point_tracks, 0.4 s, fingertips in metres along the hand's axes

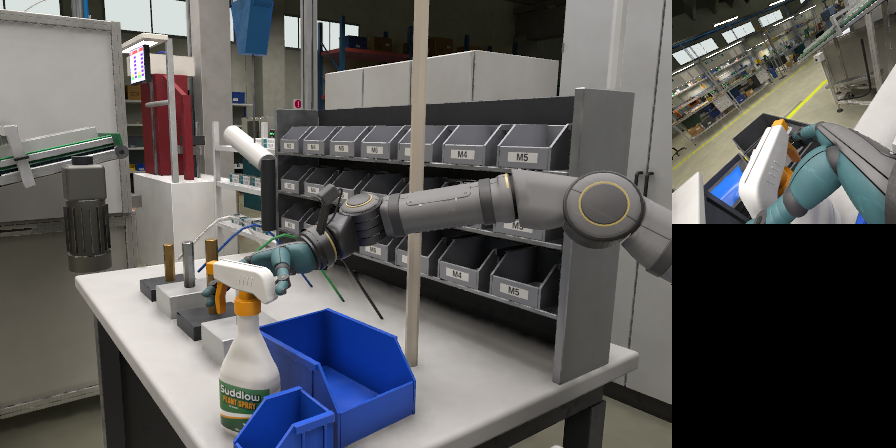R -116 86 669, -32 48 -82, -90 12 42, 81, tips 12 -15 101, 17 93 102, 3 94 103. Camera 1237, 0 -99 -17
0: (280.7, 242.7, 0.767)
1: (276.6, 288.7, 0.647)
2: (210.5, 294.0, 0.690)
3 thumb: (0.012, -0.015, 0.101)
4 index: (0.017, 0.093, 0.102)
5 middle: (0.003, 0.094, 0.103)

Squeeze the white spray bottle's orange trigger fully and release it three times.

0: (280.6, 242.7, 0.767)
1: (275.6, 288.8, 0.648)
2: (211.3, 294.0, 0.689)
3 thumb: (0.013, -0.005, 0.105)
4 index: (0.017, 0.082, 0.105)
5 middle: (0.004, 0.082, 0.106)
